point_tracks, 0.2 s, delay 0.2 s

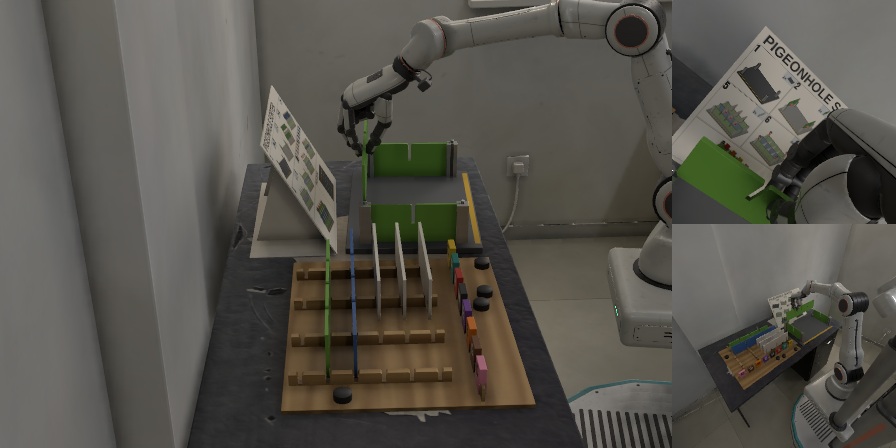R 64 -176 2079, -3 83 56, -100 -7 4, 0, tips 21 55 176, 33 76 178, 9 77 178, -14 60 79, -31 59 72. Base. Camera 941, -3 -90 -43
0: (366.0, 97.1, 2.013)
1: (367.6, 145.6, 2.079)
2: (358.7, 145.0, 2.080)
3: (0.021, 0.055, 0.176)
4: (0.033, 0.076, 0.178)
5: (0.009, 0.077, 0.178)
6: (-0.014, 0.060, 0.079)
7: (-0.031, 0.059, 0.072)
base: (0.000, 0.000, 0.000)

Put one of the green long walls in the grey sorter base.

0: (366.2, 102.5, 2.017)
1: (367.7, 150.6, 2.083)
2: (358.9, 149.9, 2.084)
3: (0.024, 0.081, 0.165)
4: (0.030, 0.062, 0.173)
5: (0.008, 0.065, 0.171)
6: (-0.014, 0.061, 0.079)
7: (-0.030, 0.059, 0.072)
